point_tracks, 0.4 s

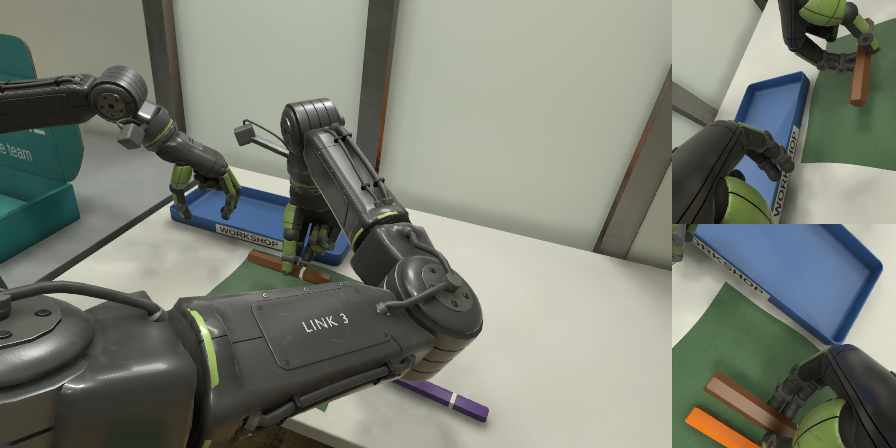R -65 64 715, -25 97 4, 29 4 96, 16, tips 15 30 124, 24 60 125, 7 60 125, -10 43 56, -22 41 51. L -218 -21 790, -6 85 52, -96 9 -26, 47, tips 15 -16 124, 24 -77 125, 6 -78 125, -10 -40 66, -22 -40 59. Base. Camera 499, 6 -85 -52
0: (311.9, 188.3, 0.711)
1: (287.7, 265.4, 0.698)
2: (296.4, 264.3, 0.732)
3: (0.015, 0.030, 0.124)
4: (0.024, 0.060, 0.125)
5: (0.007, 0.060, 0.125)
6: (-0.010, 0.043, 0.056)
7: (-0.022, 0.041, 0.051)
10: (198.9, 143.2, 0.728)
11: (184.5, 212.1, 0.781)
12: (225.5, 208.8, 0.799)
13: (0.015, -0.016, 0.124)
14: (0.024, -0.077, 0.125)
15: (0.006, -0.078, 0.125)
16: (-0.010, -0.040, 0.066)
17: (-0.022, -0.040, 0.059)
base: (0.000, 0.000, 0.000)

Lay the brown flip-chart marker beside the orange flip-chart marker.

0: (312.7, 188.5, 0.717)
1: (290.6, 264.8, 0.711)
2: (295.6, 264.1, 0.731)
3: (0.016, 0.043, 0.121)
4: (0.023, 0.053, 0.123)
5: (0.006, 0.053, 0.122)
6: (-0.010, 0.044, 0.055)
7: (-0.021, 0.041, 0.051)
10: (198.5, 143.1, 0.728)
11: (184.1, 211.9, 0.781)
12: (225.1, 208.6, 0.799)
13: (0.015, -0.015, 0.124)
14: (0.024, -0.078, 0.125)
16: (-0.010, -0.040, 0.065)
17: (-0.021, -0.040, 0.058)
base: (0.000, 0.000, -0.001)
